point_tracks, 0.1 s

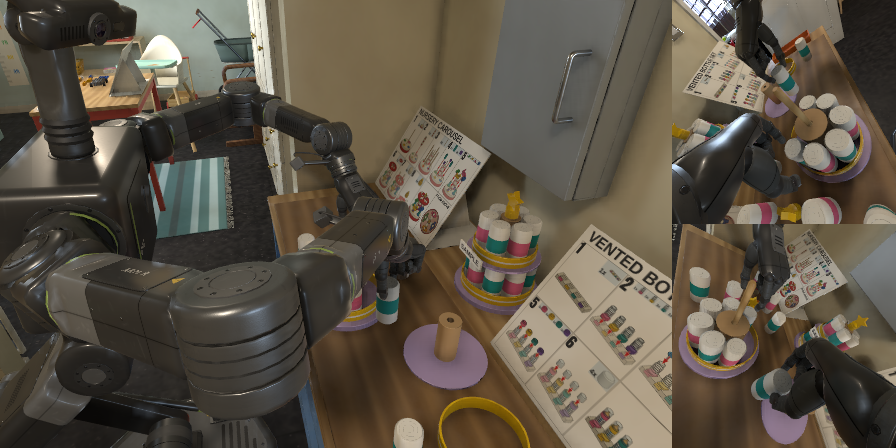R 97 110 778, 2 85 53, 44 -48 75, 21, tips 15 21 124, 15 71 125, 7 43 67, -10 40 60, -21 40 54. L 40 25 957, 2 85 53, -56 -43 71, 35, tips 15 -12 124, 15 -81 125, 6 -43 70, -10 -40 61, -22 -40 55. Base. Camera 675, -2 -85 -53
0: (391.4, 227.8, 0.714)
1: (383.9, 289.3, 0.762)
2: (391.7, 276.2, 0.793)
3: (0.015, 0.021, 0.124)
4: (0.015, 0.071, 0.125)
5: (0.007, 0.043, 0.067)
6: (-0.010, 0.040, 0.060)
7: (-0.021, 0.040, 0.054)
10: (353.0, 186.8, 0.893)
11: (345.9, 228.8, 0.976)
12: (360.1, 239.6, 0.937)
13: (0.015, -0.012, 0.124)
14: (0.015, -0.081, 0.125)
15: (0.006, -0.043, 0.070)
16: (-0.010, -0.040, 0.061)
17: (-0.022, -0.040, 0.055)
base: (0.000, 0.000, 0.000)

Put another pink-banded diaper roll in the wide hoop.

0: (390.5, 199.8, 0.736)
1: (385.8, 259.5, 0.789)
2: (388.4, 251.4, 0.810)
3: (0.016, 0.036, 0.121)
4: (0.017, 0.057, 0.122)
5: (0.007, 0.043, 0.064)
6: (-0.010, 0.040, 0.058)
7: (-0.021, 0.041, 0.052)
10: (343.6, 176.9, 0.927)
11: (336.0, 218.9, 1.008)
12: (352.4, 227.7, 0.974)
13: (0.015, -0.013, 0.124)
14: (0.015, -0.082, 0.125)
15: (0.006, -0.043, 0.074)
16: (-0.010, -0.041, 0.063)
17: (-0.022, -0.040, 0.056)
